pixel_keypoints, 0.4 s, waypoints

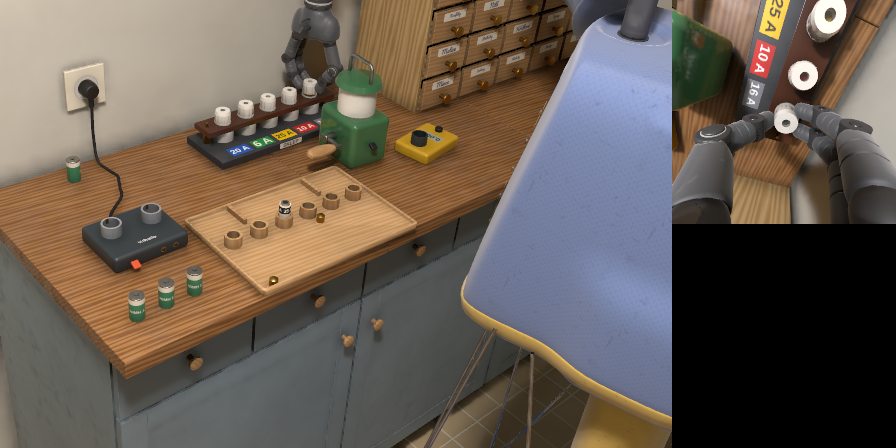R -55 -319 1959, -9 82 57, -85 -37 38, 23, tips 0 -23 176, 15 22 177, -15 23 178. Camera 1817, 9 -82 -57

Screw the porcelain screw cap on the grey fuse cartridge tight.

R479209500485288502464280498t500498500i500502500m500502500
